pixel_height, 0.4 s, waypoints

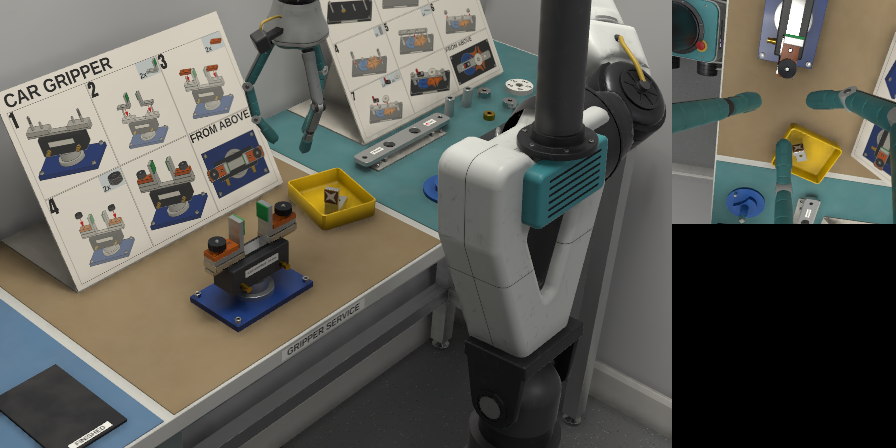R -39 749 1358, -1 100 0, -47 0 88, 44, tips 0 -28 199, 25 14 200, -25 14 199. Camera 976, 1 55 84, 100 -2 0

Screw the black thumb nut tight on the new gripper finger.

R294131233500496499499t500500500i500500500m500500500
